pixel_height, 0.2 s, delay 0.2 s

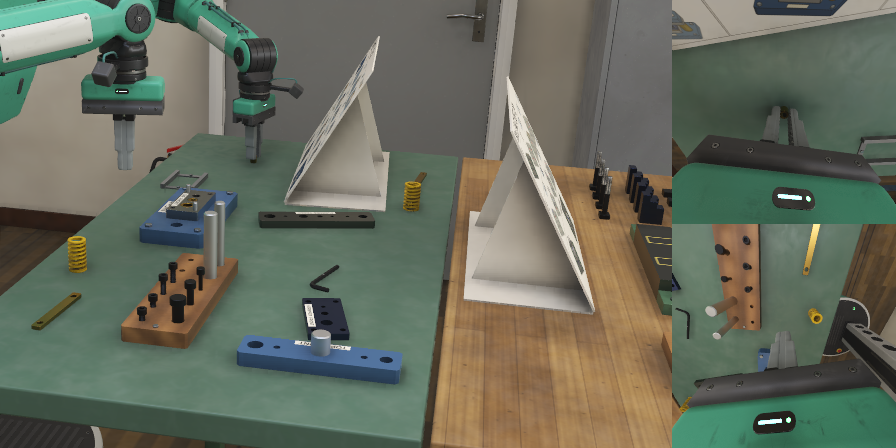R -285 398 1342, 0 100 0, -99 0 -11, 0. L -148 559 1996, 0 100 0, -38 0 -93, 13. Base. Camera 582, 2 34 94, 100 -5 0

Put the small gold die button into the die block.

R124160184 L251139055500500500487
